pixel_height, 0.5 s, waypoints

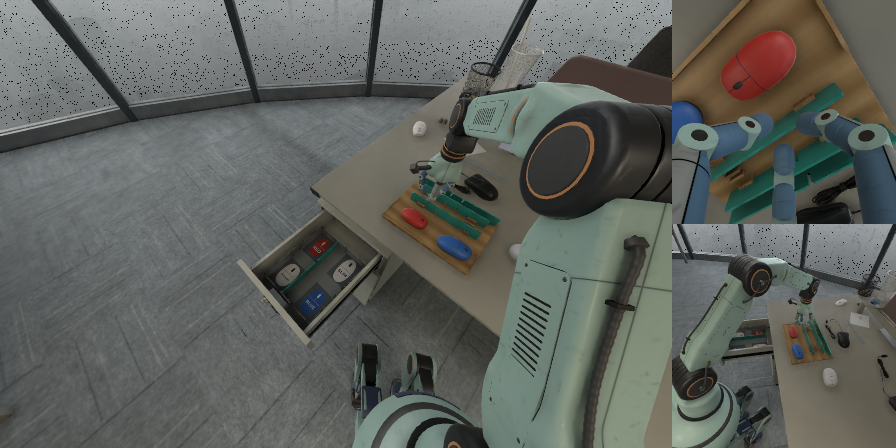R 295 535 462, -2 100 -2, 37 2 93, 23, tips 0 -19 146, 17 10 146, -17 10 147. Base. Head 9 57. Camera 845, 0 84 55, 100 0 0

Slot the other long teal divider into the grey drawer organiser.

R463187297500543498499i500500500m499500500
